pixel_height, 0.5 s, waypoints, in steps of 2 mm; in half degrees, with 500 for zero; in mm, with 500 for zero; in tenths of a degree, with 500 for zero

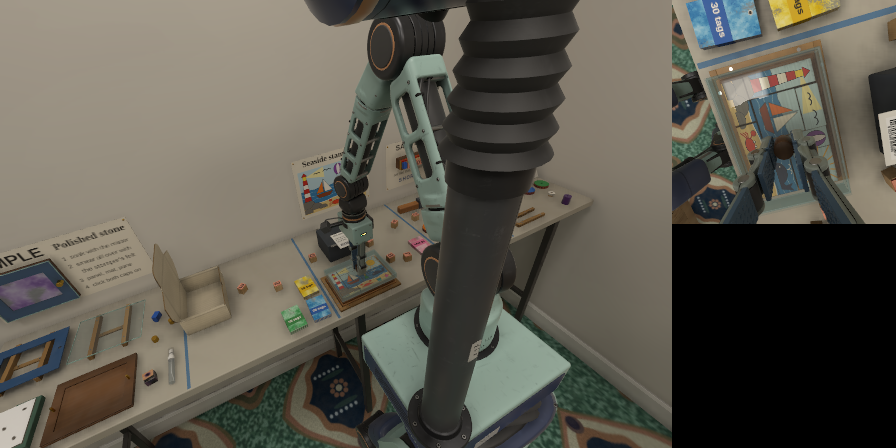R 1 646 684, 1 100 0, -43 0 90, 21. Base. Camera 1519, -6 58 81, 99 11 0

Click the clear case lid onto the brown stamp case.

R358268430500500500490 B500500500
